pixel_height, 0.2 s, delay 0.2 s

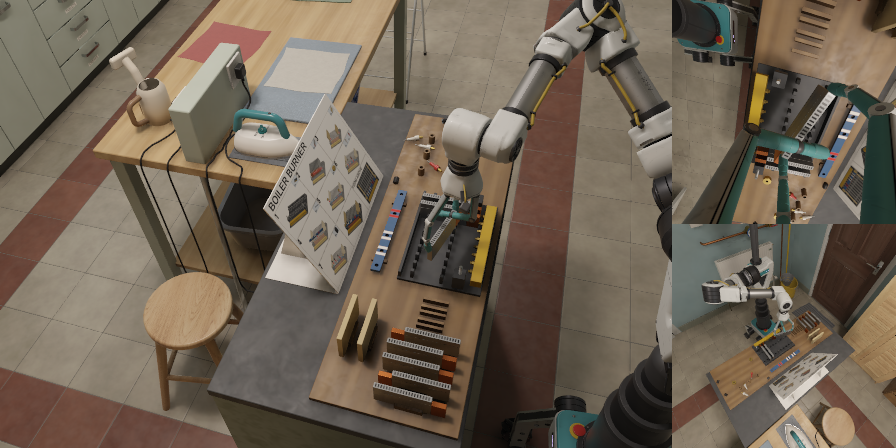R 194 1039 887, 2 100 0, -83 1 56, 121, tips 0 53 154, 64 36 202, -65 36 202. Base. Camera 1202, -6 74 67, 100 7 0

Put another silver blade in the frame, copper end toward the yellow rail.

R450219163501572499485t500500500i494498501m507499501 B500500500
